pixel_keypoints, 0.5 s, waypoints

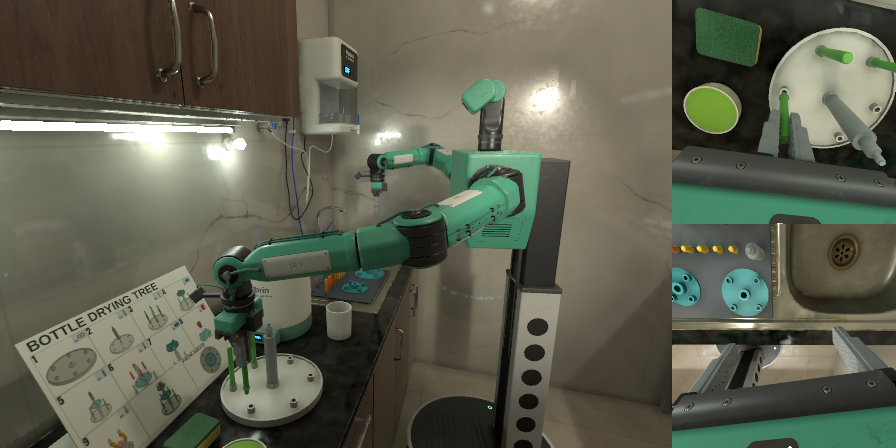R 189 -77 1666, 2 97 23, 16 -23 96, 110. L -199 289 777, 2 97 24, 33 -23 91, 11. Base. Camera 609, -2 -97 -23

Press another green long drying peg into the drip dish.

R540435500 L404633507410704501405712514 B500500500
